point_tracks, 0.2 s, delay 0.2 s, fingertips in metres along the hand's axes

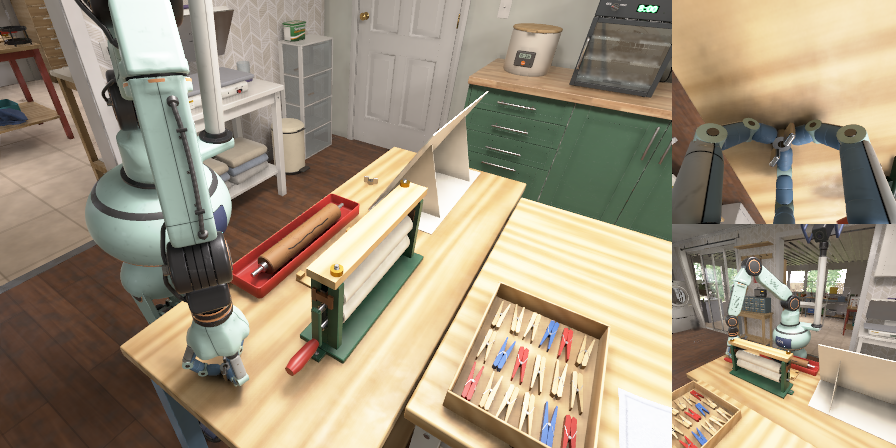R -188 255 662, -2 81 58, 98 -11 19, 14, tips 0 -17 132, 12 7 132, -12 8 132. Base. Camera 598, 2 -81 -58
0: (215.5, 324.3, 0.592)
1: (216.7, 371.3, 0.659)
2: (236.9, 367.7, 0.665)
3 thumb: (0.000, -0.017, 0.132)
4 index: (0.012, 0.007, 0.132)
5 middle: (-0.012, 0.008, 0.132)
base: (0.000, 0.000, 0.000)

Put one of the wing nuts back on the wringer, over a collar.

0: (213.4, 315.7, 0.580)
1: (219.0, 363.7, 0.648)
2: (231.3, 361.5, 0.652)
3 thumb: (0.000, -0.011, 0.128)
4 index: (0.005, 0.002, 0.126)
5 middle: (-0.005, 0.002, 0.126)
